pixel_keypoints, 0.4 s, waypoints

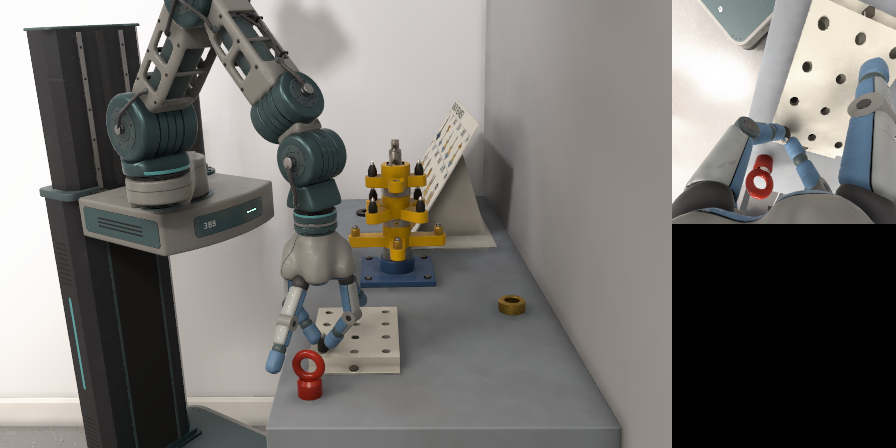R -20 160 989, 4 96 29, 86 11 -49, 6, tips 0 -11 156, 118 0 143, 0 15 156, -118 0 143. Base. Camera 482, -4 -96 -29

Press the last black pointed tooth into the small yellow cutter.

R481512492479630491491633494t500516491i491500507m500472482r511500508 B500500500
